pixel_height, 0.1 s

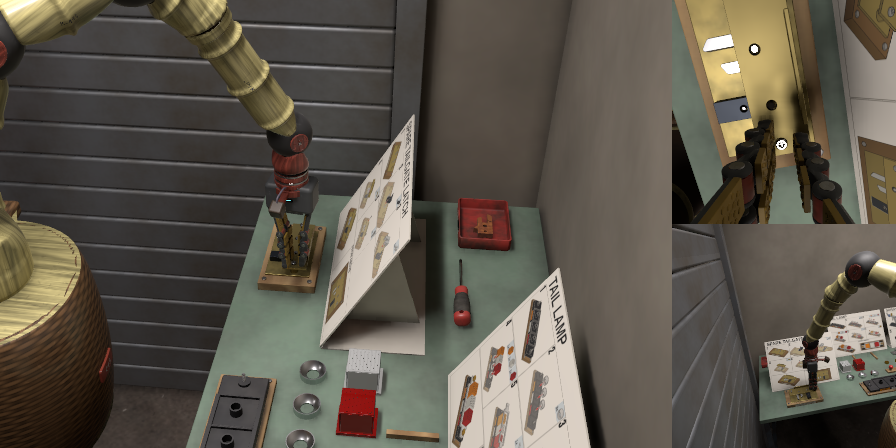R -83 1014 1266, 0 100 0, 97 0 -25, 16. Base. Camera 1078, 0 59 80, 100 0 0

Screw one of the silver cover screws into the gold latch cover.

R294255063500443500500 B500500500
